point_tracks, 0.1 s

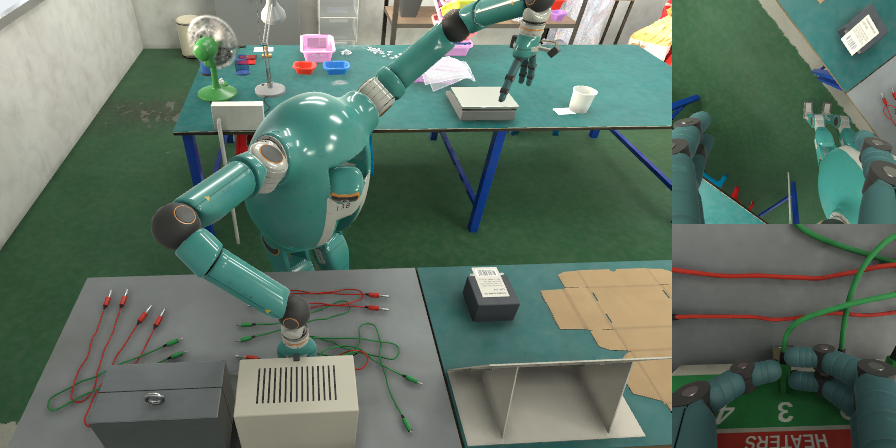R -90 376 1114, 0 81 59, 100 -5 7, 2, tips 0 -10 129, 12 8 130, -12 10 131. L 495 -378 1268, -2 76 65, -66 48 -58, 126, tips 0 75 145, 12 -74 147, -12 -74 147. Base. Camera 1052, 2 -76 -65
0: (295.4, 345.8, 1.043)
1: (293.3, 378.1, 1.113)
2: (302.5, 377.4, 1.115)
3: (0.000, -0.010, 0.129)
4: (0.012, 0.008, 0.130)
5: (-0.012, 0.010, 0.131)
10: (526.3, 42.6, 1.190)
11: (502.0, 95.0, 1.226)
12: (524.7, 78.8, 1.310)
13: (0.000, 0.075, 0.145)
14: (0.012, -0.074, 0.147)
15: (-0.012, -0.074, 0.147)
base: (0.000, 0.000, 0.000)

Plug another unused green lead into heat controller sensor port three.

0: (295.5, 345.5, 1.042)
1: (293.8, 377.8, 1.112)
2: (302.1, 377.2, 1.114)
3: (0.000, 0.002, 0.120)
4: (0.012, 0.000, 0.125)
5: (-0.012, -0.001, 0.124)
10: (526.3, 42.6, 1.190)
11: (502.0, 95.0, 1.226)
12: (524.8, 78.8, 1.311)
